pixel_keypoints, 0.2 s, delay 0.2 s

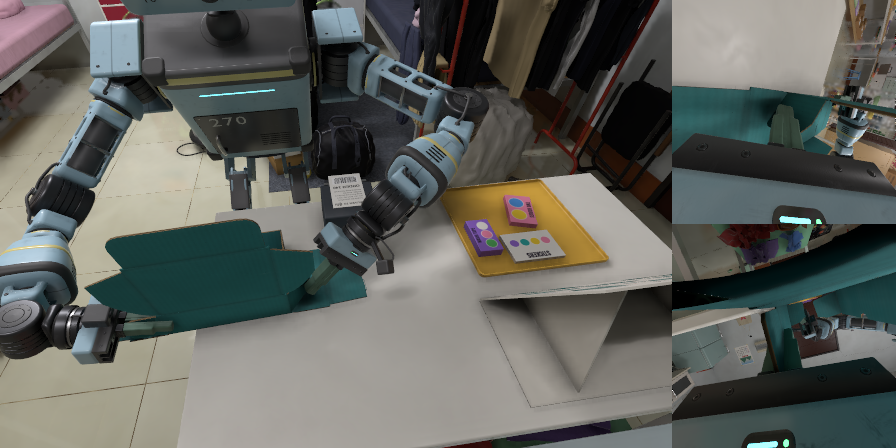R -297 172 595, 96 3 27, -16 -74 65, 3. L -45 118 647, -66 73 19, -67 -44 -60, 0. Base. Camera 586, -3 -69 -72

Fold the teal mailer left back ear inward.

R252651501330653504332639498 L460501480443585511456587504 B500500500
